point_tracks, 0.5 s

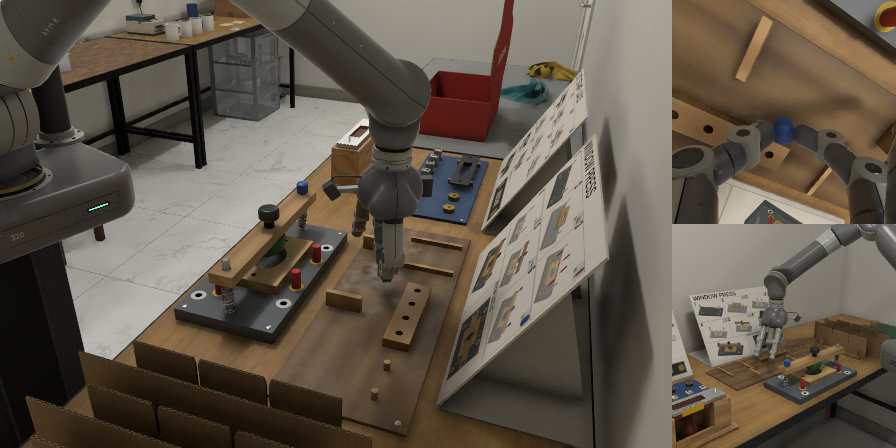R 79 62 946, -2 87 50, -11 -50 86, 16, tips 0 -21 175, 30 107 171, 0 18 177, -30 109 169. Base. Camera 1364, 2 -89 -46
0: (388.2, 195.7, 0.886)
1: (385.6, 267.3, 0.930)
2: (381.7, 255.2, 0.961)
3: (0.000, -0.021, 0.175)
4: (0.030, 0.107, 0.171)
5: (0.000, 0.018, 0.177)
6: (-0.030, 0.109, 0.169)
base: (0.000, 0.000, 0.000)

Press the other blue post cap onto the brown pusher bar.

0: (329.1, 162.0, 0.830)
1: (327.9, 237.3, 0.881)
2: (328.8, 230.3, 0.899)
3: (0.000, -0.004, 0.168)
4: (0.030, 0.109, 0.170)
5: (0.000, -0.008, 0.165)
6: (-0.030, 0.107, 0.171)
